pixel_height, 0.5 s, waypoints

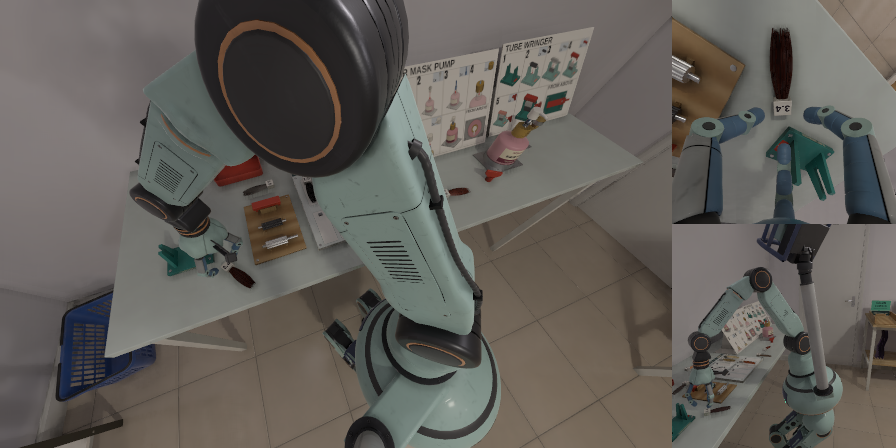R -301 538 225, -11 99 -4, -90 -12 -43, 51, tips 0 -34 146, 30 17 147, -29 17 146. Base. Camera 598, 0 86 52, 100 0 0

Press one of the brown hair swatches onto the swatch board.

R220259047500500500501t500500500i500500500m500500500 B500500500
